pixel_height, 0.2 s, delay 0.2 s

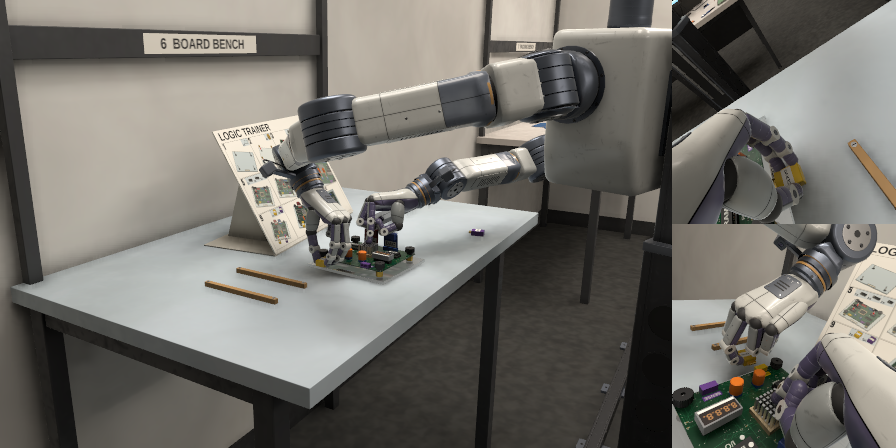R 69 380 1250, -39 81 -44, -92 -39 8, 0, tips 21 44 80, 17 48 124, 6 44 74, -10 40 66, -23 39 60. L -25 397 1178, -7 99 -15, -82 3 57, 16, tips 15 -30 124, 24 -61 126, 6 -62 125, -10 -43 56, -22 -42 51. Base. Camera 433, 0 27 96, 100 0 0

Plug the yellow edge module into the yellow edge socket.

R369246036501500497500t500499501i500501500m500500500r500500501l500500500 L322257035500500499485t503471489i497516494m499513494r500500500l500500500
